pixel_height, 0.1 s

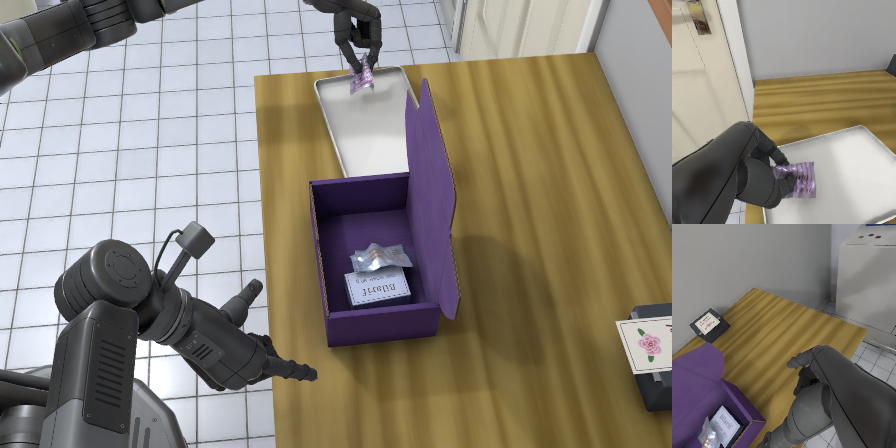R -61 815 461, 48 65 58, 54 31 -79, 72, tips 15 -12 123, 16 105 124, 6 43 75, -10 40 66, -21 39 60. L 47 945 1041, 15 83 -54, -97 0 -26, 0, tips 15 -37 123, 16 -54 125, 7 -44 66, -10 -42 59, -22 -41 54. Base. Camera 1013, 0 80 60, 100 0 0

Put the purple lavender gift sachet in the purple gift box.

R280330198500500500494t500507501i500494501m500500500r500500500l500500501 L360072079501500500500t500497499i500503499m500500500r500500500l501500500 B500500500
